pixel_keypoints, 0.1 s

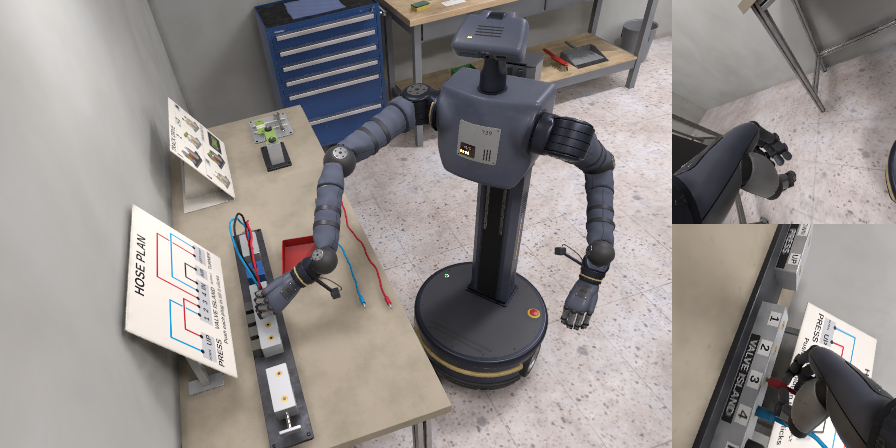R -205 217 1333, -73 23 64, -38 64 -67, 0, tips 17 37 106, 18 57 108, 7 44 66, -10 40 59, -21 40 53. L 699 283 1483, 13 74 66, 61 -58 53, 15, tips 15 -32 124, 21 -62 125, 4 -62 126, -12 -63 122, -28 -65 109. Base. Camera 1936, -13 -74 -66

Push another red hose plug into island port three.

R455614510427619510424627510t504522485i505477483m500500498r500501499l500500499 L738600500732632501727647498t500501501i500500500m500500500r500500500l500500500 B500500500
